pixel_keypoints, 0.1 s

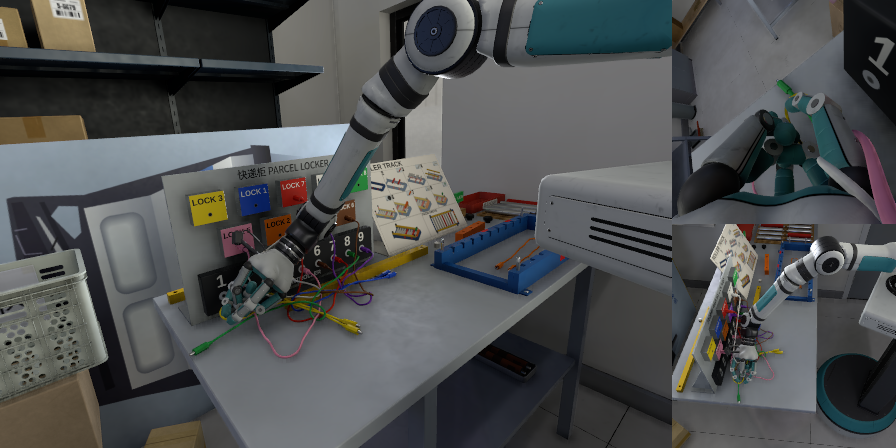R -198 176 669, -62 74 -26, 55 65 53, 24, tips 0 17 121, 16 -6 146, -15 -20 75, 12 -15 97, -15 -5 146. Base. Camera 386, -7 -96 -27

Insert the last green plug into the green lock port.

R419576491372647476392663488t500511482i500500500m502503516r500498496l499501500 B500500500
